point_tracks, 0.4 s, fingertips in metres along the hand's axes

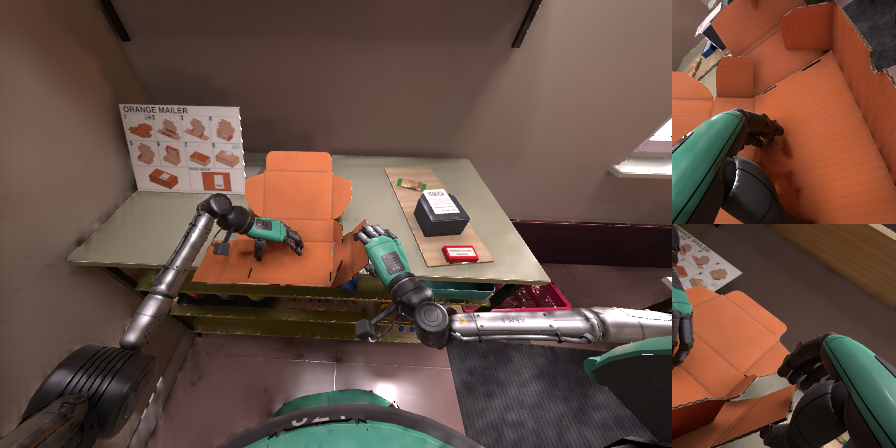R 63 63 533, -25 0 97, -25 -97 -6, 50, tips 15 14 124, 21 78 125, 4 78 125, -13 79 122, -28 81 109. L -165 88 649, 1 67 74, -98 16 -13, 96, tips 15 9 123, 21 -105 124, 4 -106 125, -13 -107 122, -28 -104 102. Base. Head -7 44. Camera 549, 1 -69 -73
0: (384.5, 256.8, 0.417)
1: (364.9, 263.6, 0.536)
2: (357.8, 235.6, 0.531)
3 thumb: (0.015, 0.014, 0.124)
4 index: (0.021, 0.078, 0.125)
5 middle: (0.004, 0.078, 0.125)
6 ring: (-0.013, 0.079, 0.122)
7 little: (-0.028, 0.081, 0.109)
10: (268.5, 226.1, 0.560)
11: (257.7, 257.1, 0.641)
12: (298.2, 250.1, 0.656)
13 thumb: (0.015, 0.009, 0.123)
14 index: (0.021, -0.105, 0.124)
15 middle: (0.004, -0.106, 0.125)
16 ring: (-0.013, -0.107, 0.122)
17 little: (-0.028, -0.104, 0.102)
base: (0.000, 0.000, 0.000)
head: (-0.121, 0.759)

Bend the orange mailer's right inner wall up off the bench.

0: (352.1, 244.9, 0.403)
1: (337.0, 255.2, 0.519)
2: (328.0, 227.9, 0.515)
3 thumb: (0.015, 0.017, 0.124)
5 middle: (0.004, 0.079, 0.125)
10: (271.2, 229.4, 0.571)
11: (258.3, 259.8, 0.649)
12: (298.5, 253.6, 0.668)
13 thumb: (0.015, 0.008, 0.123)
14 index: (0.022, -0.105, 0.124)
15 middle: (0.002, -0.105, 0.127)
